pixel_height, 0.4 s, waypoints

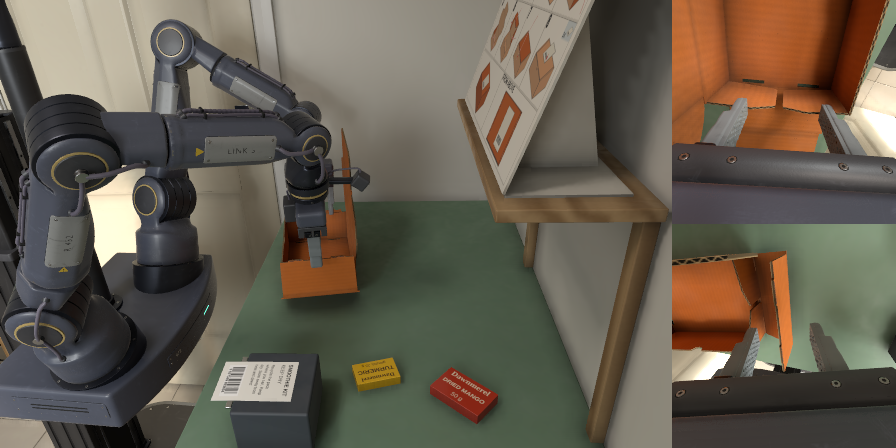R -69 450 771, -1 98 18, 6 18 -98, 52. L -92 519 1074, 0 100 -1, -100 0 -6, 75. Base. Camera 603, -3 46 89, 100 7 0

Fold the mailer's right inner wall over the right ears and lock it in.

R316274133557500504500 L312214073500500501501 B500500500
